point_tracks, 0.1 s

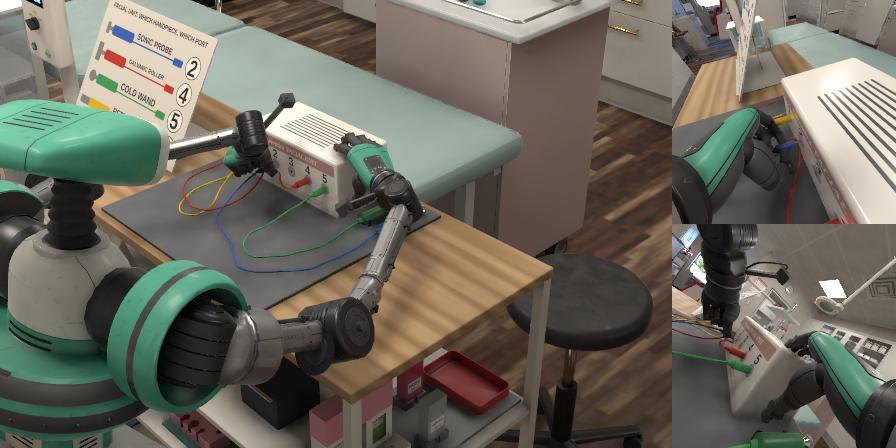R 24 -95 1951, -27 20 94, -28 -95 12, 96, tips 15 -12 123, 21 106 124, 4 106 125, -13 107 122, -28 104 102. L -143 -105 2053, 36 58 73, 68 38 -63, 0, tips 18 -36 106, 18 -57 108, 6 -44 63, -10 -41 57, -22 -41 51. Base. Camera 1037, -2 -85 -52
0: (365.8, 157.4, 1.838)
1: (355.9, 202.2, 1.944)
2: (339.2, 145.4, 1.958)
3: (0.015, -0.012, 0.123)
4: (0.021, 0.106, 0.124)
5: (0.004, 0.106, 0.125)
6: (-0.013, 0.107, 0.122)
7: (-0.028, 0.104, 0.102)
10: (239.0, 133.3, 1.966)
11: (267.7, 172.9, 2.047)
12: (261.4, 169.5, 2.060)
13: (0.018, -0.036, 0.106)
14: (0.018, -0.057, 0.108)
15: (0.006, -0.044, 0.063)
16: (-0.010, -0.041, 0.057)
17: (-0.022, -0.041, 0.051)
base: (0.000, 0.000, 0.000)

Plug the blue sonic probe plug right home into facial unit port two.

0: (366.0, 162.7, 1.847)
1: (356.1, 207.3, 1.951)
2: (340.0, 154.9, 1.968)
4: (0.021, 0.092, 0.128)
5: (0.005, 0.086, 0.127)
10: (237.7, 134.4, 1.965)
11: (266.3, 174.1, 2.046)
12: (260.1, 170.7, 2.059)
13: (0.019, -0.051, 0.097)
14: (0.022, -0.041, 0.098)
15: (0.006, -0.045, 0.062)
16: (-0.010, -0.043, 0.056)
17: (-0.022, -0.042, 0.050)
